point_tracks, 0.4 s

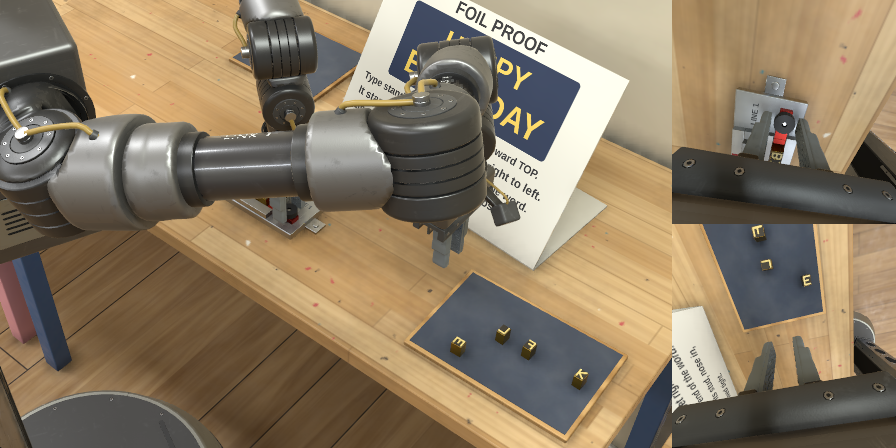R 147 34 1280, 0 70 71, -63 55 -55, 23. L -70 -26 1461, -1 71 71, -64 54 -54, 31. Base. Camera 1055, 1 -70 -71
0: (455.4, 181.9, 1.195)
1: (456.5, 239.9, 1.291)
2: (438.0, 258.4, 1.268)
10: (285.8, 144.6, 1.377)
11: (276.6, 214.7, 1.448)
12: (299.2, 196.9, 1.475)
base: (0.000, 0.000, 0.000)

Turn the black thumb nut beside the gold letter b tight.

0: (455.3, 181.8, 1.195)
1: (456.5, 239.9, 1.291)
2: (437.9, 258.4, 1.268)
10: (285.9, 145.2, 1.376)
11: (292.9, 217.5, 1.445)
12: (283.9, 195.0, 1.479)
